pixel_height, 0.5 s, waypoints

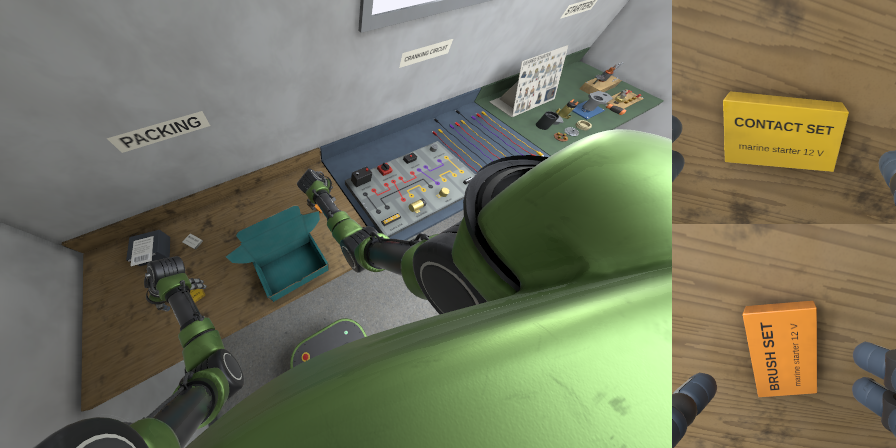R -74 857 618, -13 98 13, -70 0 -72, 81, tips 0 -50 146, 12 49 147, -12 49 147. L -564 859 179, -7 99 9, -76 0 -65, 119, tips 0 67 147, 12 -68 148, -12 -68 148. Base. Camera 919, 0 87 49, 100 0 0

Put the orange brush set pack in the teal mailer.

R318203018502500502486t500507500i500493500m500492500 L189296018500500500489t500497499i500507499m500506499 B500500500
